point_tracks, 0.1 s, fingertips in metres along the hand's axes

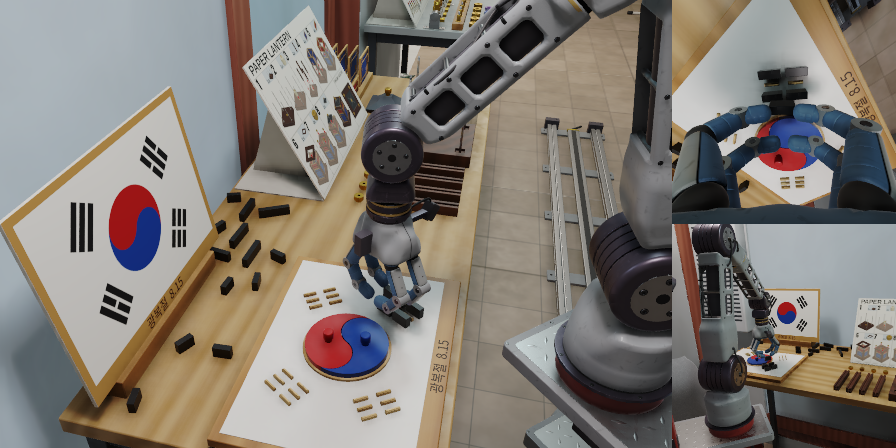R 69 108 904, 0 82 57, 62 44 -65, 21, tips 18 -20 131, 18 17 131, -18 11 128, -18 -12 128. Base. Camera 666, 0 -82 -57
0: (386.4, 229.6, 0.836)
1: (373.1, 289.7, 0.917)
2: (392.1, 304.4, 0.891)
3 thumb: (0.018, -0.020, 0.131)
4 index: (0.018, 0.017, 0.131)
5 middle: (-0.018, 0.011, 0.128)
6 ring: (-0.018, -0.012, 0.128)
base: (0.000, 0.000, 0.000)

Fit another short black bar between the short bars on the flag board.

0: (402.3, 235.4, 0.839)
1: (390.7, 297.6, 0.915)
2: (403.9, 306.7, 0.899)
3 thumb: (0.018, -0.015, 0.129)
4 index: (0.018, 0.011, 0.128)
